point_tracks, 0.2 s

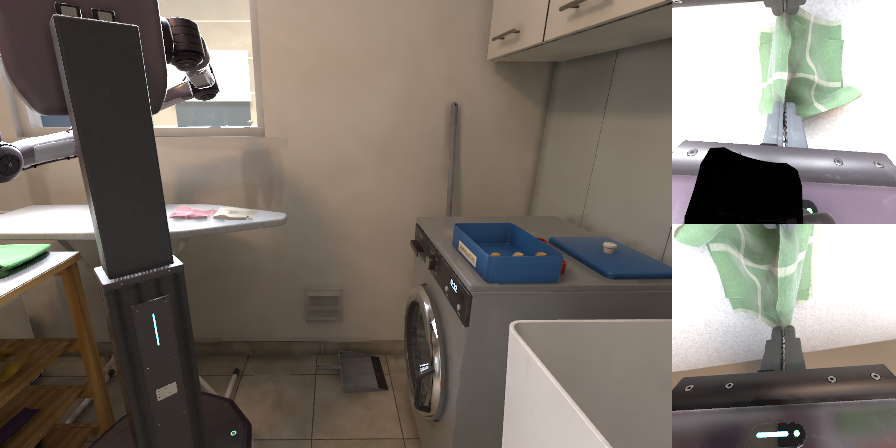R -783 -146 1374, -18 89 42, -98 -14 -12, 2. L -782 -113 1272, -19 82 53, 97 23 0, 2. Base. Camera 407, 0 -95 -30
0: (129.5, 154.7, 1.324)
1: (134.5, 185.4, 1.376)
2: (128.4, 184.5, 1.373)
10: (110.7, 160.3, 1.208)
11: (118.5, 191.9, 1.272)
12: (112.5, 190.5, 1.272)
base: (0.000, 0.000, 0.000)

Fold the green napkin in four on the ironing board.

0: (129.6, 151.2, 1.311)
1: (133.9, 181.3, 1.370)
2: (128.6, 180.0, 1.369)
10: (109.1, 156.0, 1.208)
11: (116.5, 186.9, 1.276)
12: (111.6, 185.1, 1.278)
